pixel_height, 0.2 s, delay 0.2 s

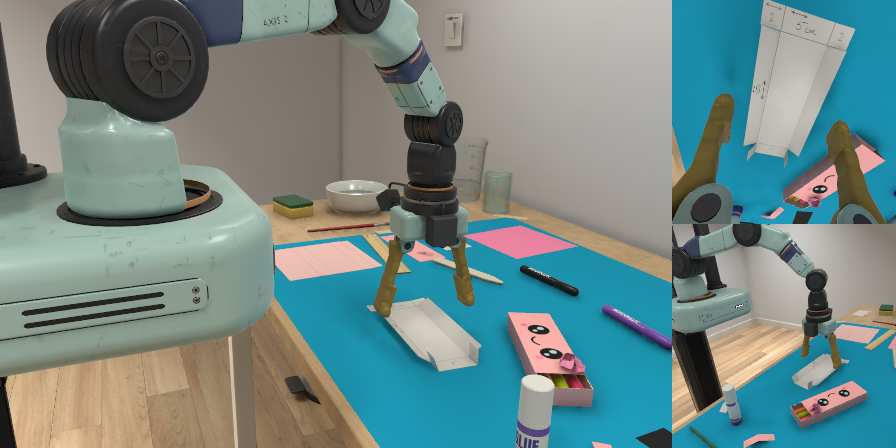R 112 307 690, 0 100 0, 96 1 29, 100. Camera 353, 0 29 96, 100 0 0

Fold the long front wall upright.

R422318020500499500491
